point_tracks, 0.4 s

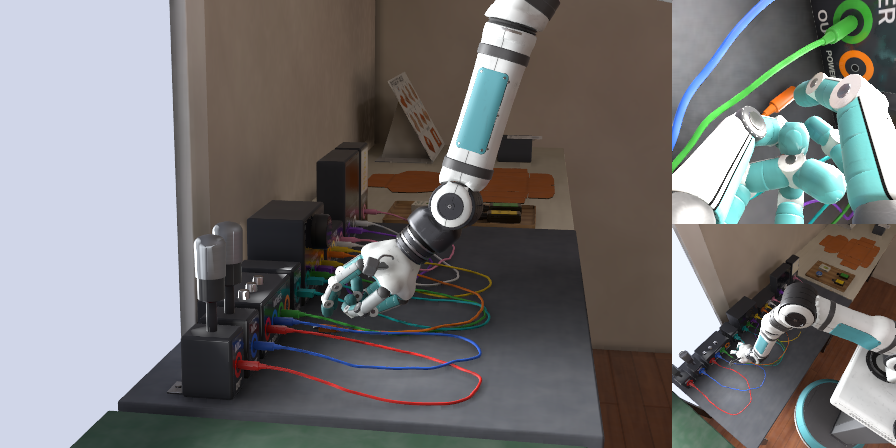R 10 143 1644, -68 68 28, -4 -42 91, 20, tips 0 12 128, 25 -8 147, 15 21 147, 14 -9 108, 21 8 84. Base. Camera 519, 0 -98 -21
0: (394.6, 263.1, 1.610)
1: (342.1, 321.0, 1.626)
2: (340.9, 308.2, 1.662)
3: (0.000, 0.012, 0.128)
4: (0.025, -0.008, 0.147)
5: (0.015, 0.021, 0.147)
6: (0.014, -0.009, 0.108)
7: (0.021, 0.008, 0.084)
base: (0.000, 0.000, 0.000)

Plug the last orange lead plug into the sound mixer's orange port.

0: (389.3, 279.5, 1.613)
1: (336.8, 339.0, 1.623)
2: (335.6, 321.3, 1.672)
3: (0.000, 0.028, 0.101)
4: (0.025, -0.009, 0.147)
6: (0.012, -0.017, 0.094)
7: (0.020, 0.006, 0.094)
